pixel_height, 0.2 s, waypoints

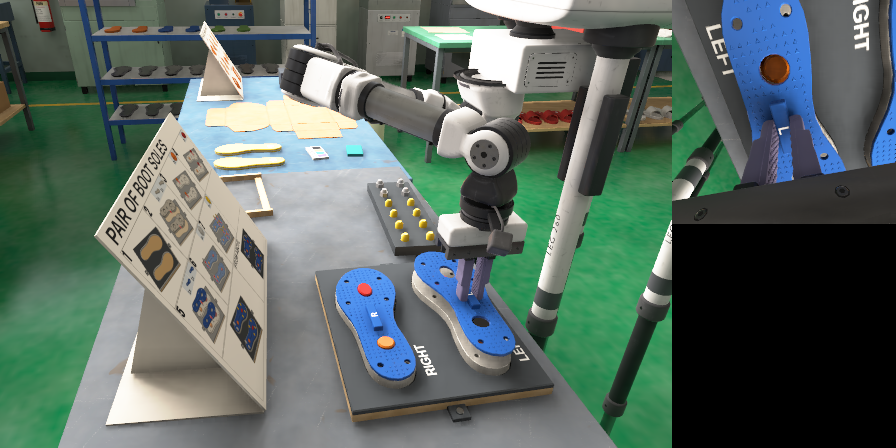R 206 438 604, -1 100 1, -98 0 -19, 13. Base. Camera 510, 1 48 88, 100 -2 0

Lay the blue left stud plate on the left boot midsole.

R467297058500501500487
